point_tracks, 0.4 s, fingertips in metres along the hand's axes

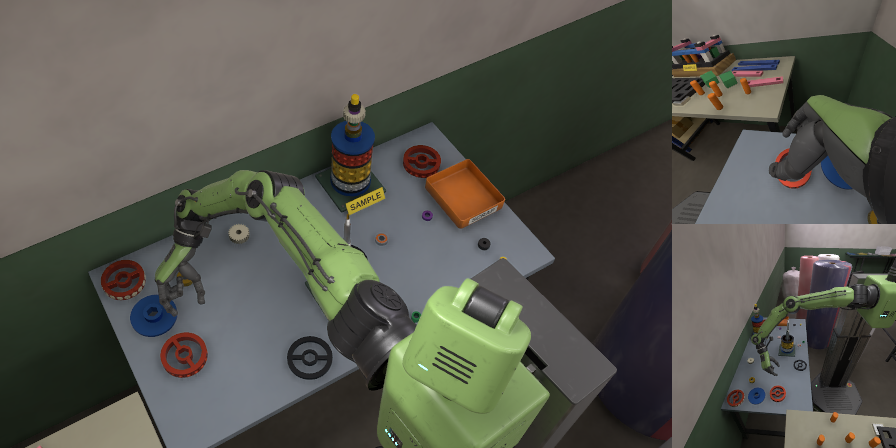R -330 178 1561, 32 89 33, -90 39 -18, 30, tips 15 16 124, 15 78 125, 6 44 74, -10 40 66. Base. Camera 1590, 2 -58 -81
0: (163.9, 256.3, 1.521)
1: (196.3, 299.1, 1.565)
2: (175.0, 308.5, 1.556)
3 thumb: (0.015, 0.016, 0.124)
4 index: (0.015, 0.078, 0.125)
5 middle: (0.006, 0.044, 0.074)
6 ring: (-0.010, 0.040, 0.066)
base: (0.000, 0.000, 0.000)

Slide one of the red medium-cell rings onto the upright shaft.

0: (166.7, 266.9, 1.558)
1: (198.7, 308.3, 1.601)
2: (177.7, 317.8, 1.592)
6 ring: (-0.010, 0.040, 0.065)
